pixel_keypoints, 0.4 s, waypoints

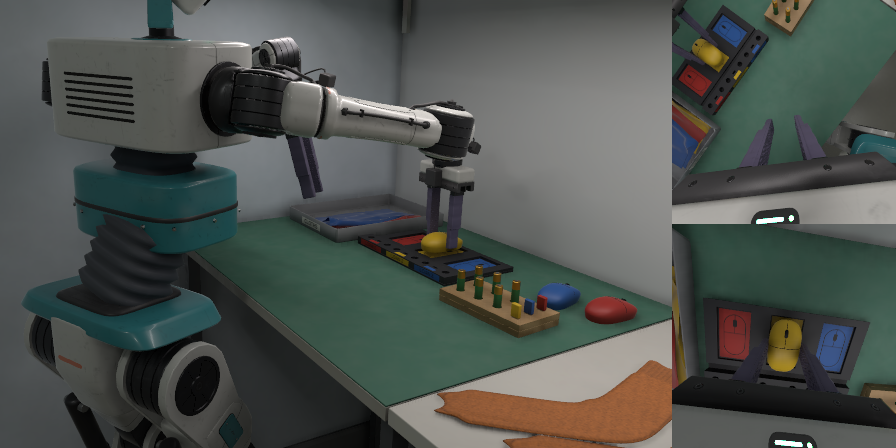R 233 32 1500, -3 96 27, 51 25 -82, 57. L -46 -68 1321, 23 95 20, -25 25 -93, 39. Base. Camera 474, 2 -96 -27

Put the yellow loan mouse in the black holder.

R608443501594516499614529503 L461356500 B500500500
